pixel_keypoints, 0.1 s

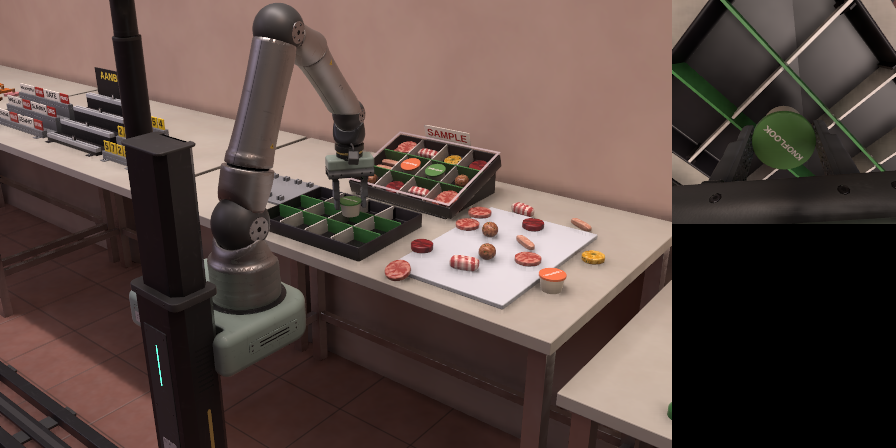R 35 -51 1877, 3 92 39, -98 10 -16, 54. Base. Camera 762, -3 -92 -39

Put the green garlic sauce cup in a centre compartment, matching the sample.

R512410504527476505500480504
